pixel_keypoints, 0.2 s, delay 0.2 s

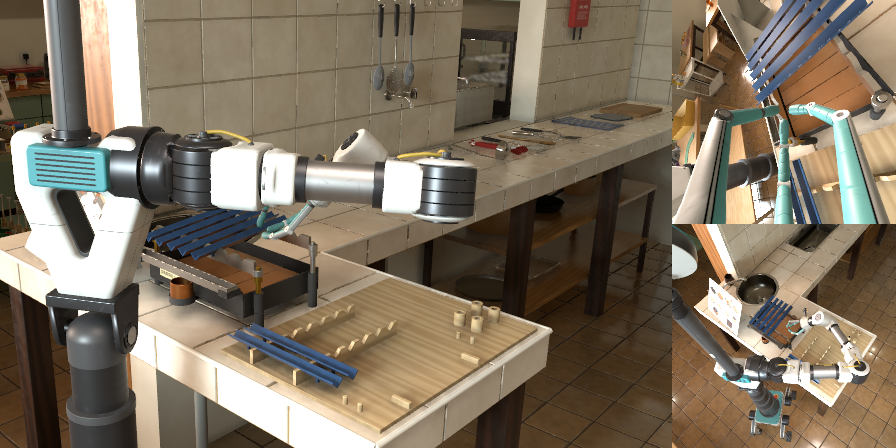R -152 10 1676, -70 52 49, 64 76 12, 17, tips 0 -15 200, 13 8 199, -13 8 200. Base. Camera 743, 2 -95 -31

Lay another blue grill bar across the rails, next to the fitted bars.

R490471468443519448452533452i500500500m500500500 B500500500
